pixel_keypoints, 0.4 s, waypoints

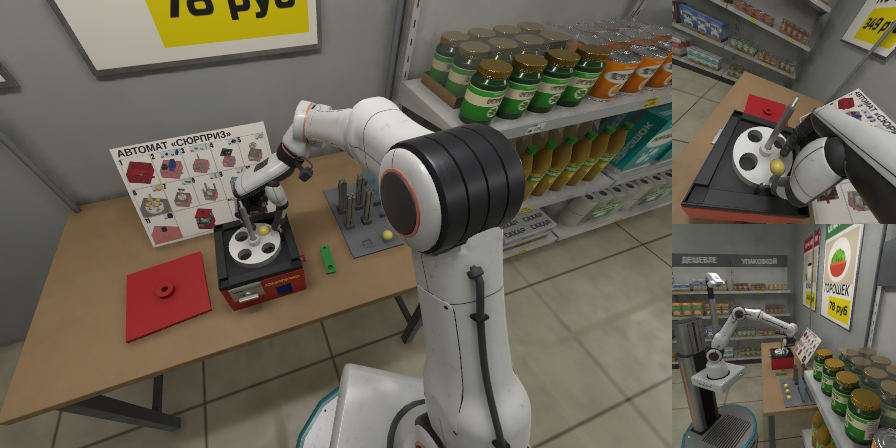R -189 2 744, -4 77 64, -100 1 -7, 22, tips 21 36 176, 22 96 178, 9 63 96, -14 60 85, -31 57 78. Base. Camera 722, 0 -64 -77

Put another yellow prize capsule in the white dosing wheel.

R420440497437499498418499497t500500500i500500500m500501506r501496507l502497505 B500500500
